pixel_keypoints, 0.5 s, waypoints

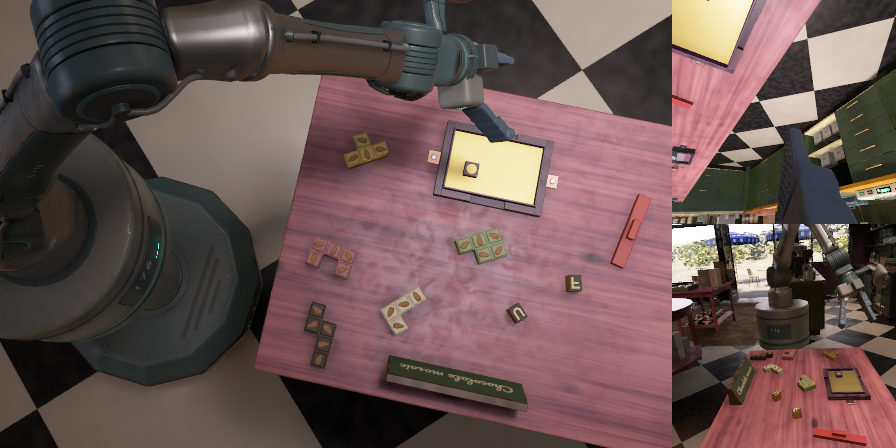R 235 -226 1102, 61 -12 78, -10 -99 -7, 90. Base. Camera 1272, -1 -17 -99

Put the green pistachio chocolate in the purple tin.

R655316578708412523713314562 B500500500
